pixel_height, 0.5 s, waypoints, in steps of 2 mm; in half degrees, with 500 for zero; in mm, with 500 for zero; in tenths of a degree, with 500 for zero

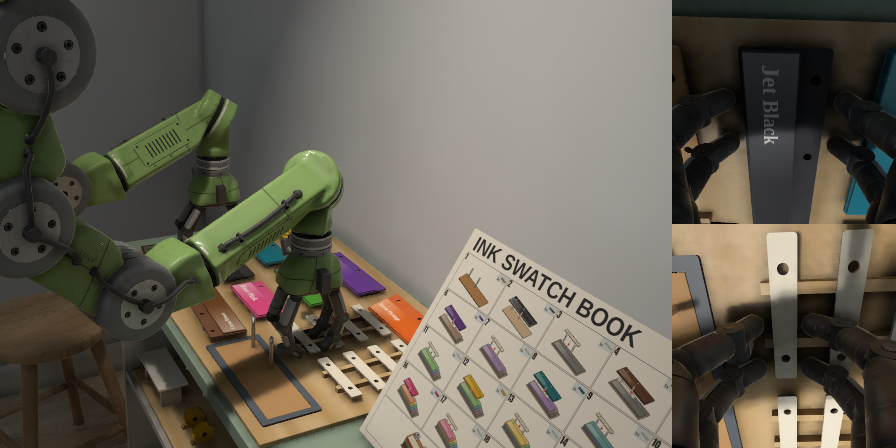R -11 604 1007, 0 100 0, 88 0 48, 26, tips 18 -21 147, 18 20 147, -18 20 147, -18 -21 147. L -200 604 1331, 0 100 0, 88 0 48, 69, tips 18 43 147, 18 -42 147, -18 -42 147, -18 42 147. Base. Camera 1368, 2 38 93, 100 -5 0

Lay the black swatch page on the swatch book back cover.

R306341380500498500499t500500501i500501500m500501500r500500500 L213246381500500499471t500486500i500513500m500514500r500487500 B500500500
